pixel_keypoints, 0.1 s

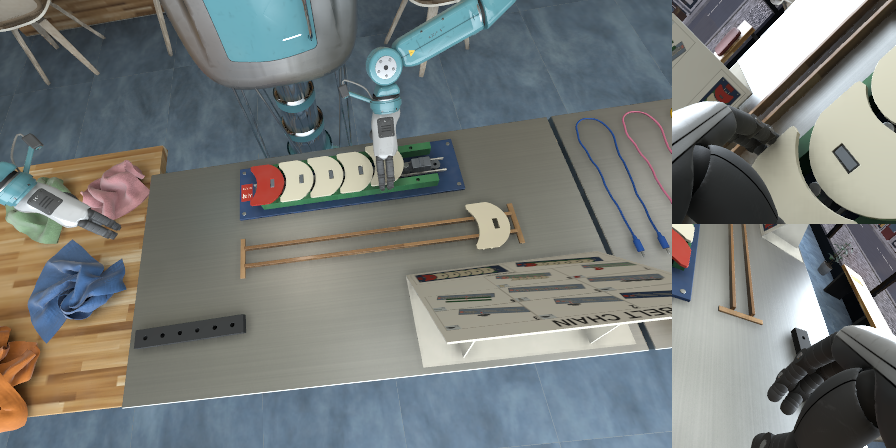R -489 2 680, 10 36 93, 86 43 -26, 27, tips 15 26 124, 23 68 125, 6 68 125. L 110 -146 783, 10 37 92, -10 -92 38, 96, tips 15 14 122, 21 -109 122, 4 -108 124. Base. Camera 736, -10 -37 -93

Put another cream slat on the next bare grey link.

R219464500262492501279509499t500499500i500500500m500500500 L547367507541384504548440509t500490502i500508502m500505501 B500500500
